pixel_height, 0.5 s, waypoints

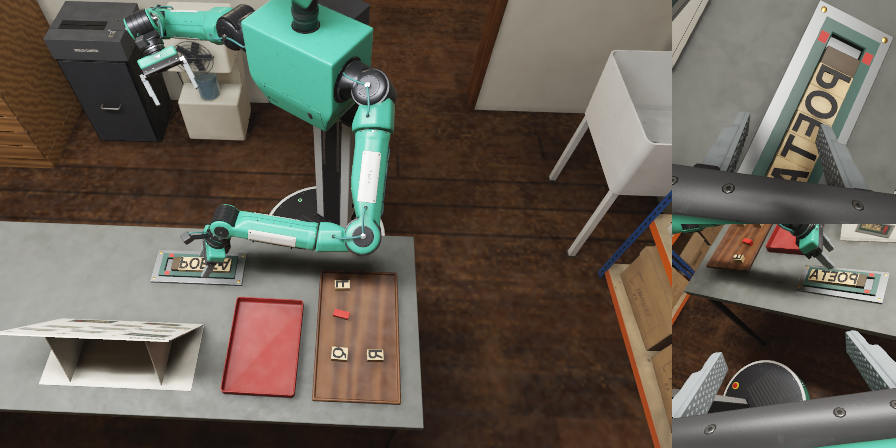R -464 1019 1147, 43 65 -63, -88 15 -44, 110. L -385 1318 744, -44 89 -12, -24 2 97, 62. Base. Camera 1405, 0 83 56, 100 0 0

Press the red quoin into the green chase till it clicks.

R175092385500500500500 L248274104494456496500 B500500500
